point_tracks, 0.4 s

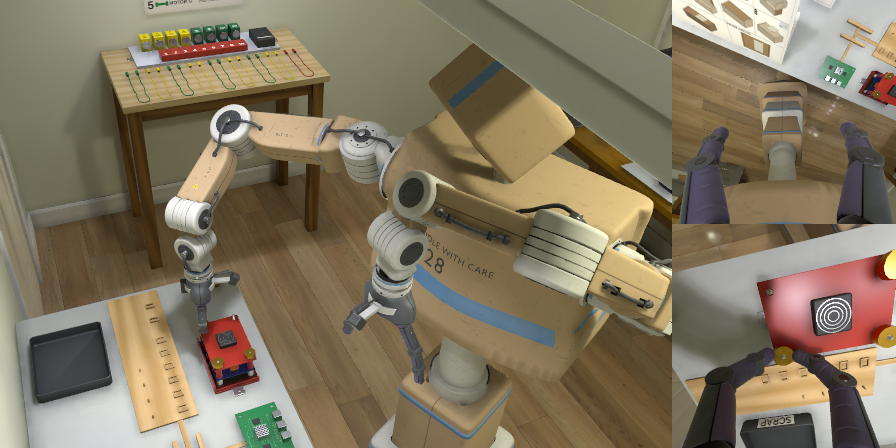R -303 224 1586, -5 78 62, 18 62 -77, 19, tips 0 -19 146, 0 17 146. L 76 207 1129, -5 78 62, -75 -44 50, 126, tips 0 75 146, 0 -74 147. Base. Camera 2095, 5 -78 -62
0: (198.7, 282.8, 1.511)
1: (202.2, 314.9, 1.601)
2: (202.7, 327.3, 1.571)
3: (0.000, -0.019, 0.146)
4: (0.000, 0.017, 0.146)
10: (388.8, 297.3, 1.054)
11: (347.9, 326.6, 1.165)
12: (417.9, 374.6, 1.093)
13: (0.000, 0.075, 0.146)
14: (0.000, -0.074, 0.147)
base: (0.000, 0.000, 0.000)

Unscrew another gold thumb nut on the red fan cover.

0: (198.5, 283.0, 1.511)
1: (198.4, 319.1, 1.590)
2: (206.9, 323.2, 1.581)
3: (0.000, -0.009, 0.142)
4: (0.000, 0.002, 0.140)
10: (389.0, 297.4, 1.054)
11: (348.0, 326.7, 1.165)
12: (417.9, 374.7, 1.093)
